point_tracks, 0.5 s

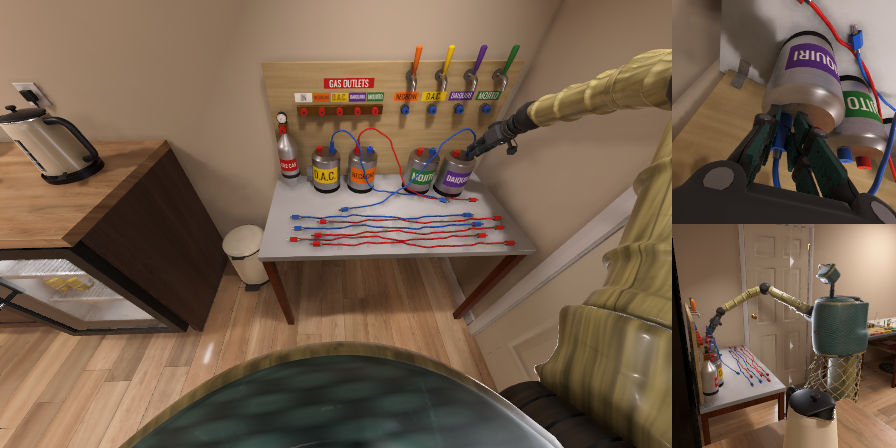R 585 -310 941, -17 16 97, -96 19 -20, 19. Base. Camera 686, 0 -69 -72
0: (499.6, 133.6, 0.824)
1: (478.1, 148.6, 0.945)
2: (470.4, 149.7, 0.937)
base: (0.000, 0.000, 0.000)

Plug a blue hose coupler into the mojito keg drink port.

0: (502.8, 132.0, 0.813)
1: (482.1, 147.1, 0.935)
2: (471.2, 148.7, 0.924)
